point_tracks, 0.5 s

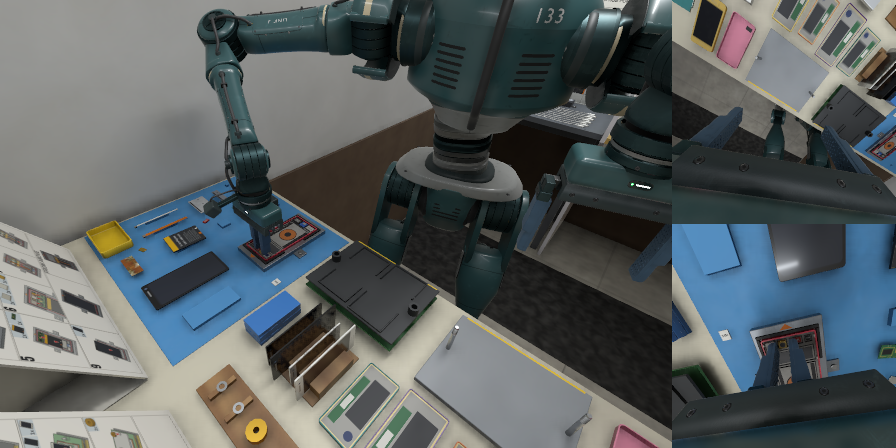R -164 48 733, -3 78 63, -72 -45 53, 15. L 288 34 389, -3 78 62, -92 -27 29, 110. Base. Camera 532, 3 -78 -62
0: (254.4, 200.2, 0.658)
1: (265.9, 248.5, 0.724)
2: (256.3, 240.8, 0.743)
10: (641.2, 160.5, 0.314)
11: (519.7, 236.6, 0.408)
12: (645.0, 269.2, 0.370)
base: (0.000, 0.000, 0.000)

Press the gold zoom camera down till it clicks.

0: (253.2, 200.2, 0.658)
1: (262.7, 246.8, 0.728)
2: (257.2, 242.4, 0.738)
